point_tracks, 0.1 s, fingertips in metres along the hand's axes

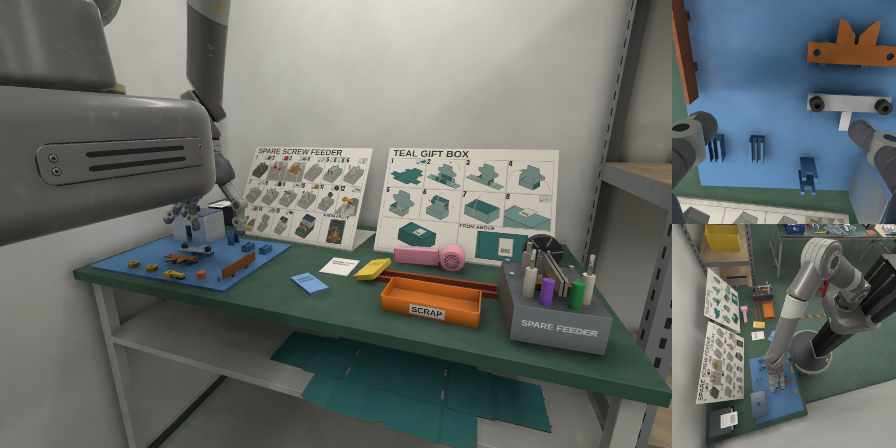R -296 1 859, 1 96 27, -93 -9 35, 110, tips 0 -68 176, 30 123 159, 0 65 178, -30 125 156. Base. Camera 1130, -1 -96 -27
0: (210.3, 175.0, 0.827)
1: (237.3, 225.7, 0.836)
2: (194.8, 221.2, 0.881)
3 thumb: (0.000, -0.068, 0.176)
4 index: (0.030, 0.123, 0.159)
5 middle: (0.000, 0.065, 0.178)
6 ring: (-0.030, 0.125, 0.156)
base: (0.000, 0.000, 0.000)

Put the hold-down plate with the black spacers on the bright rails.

0: (197.7, 183.1, 0.850)
1: (223.8, 232.6, 0.861)
2: (182.9, 227.1, 0.906)
4 index: (0.030, 0.125, 0.157)
5 middle: (0.000, 0.066, 0.178)
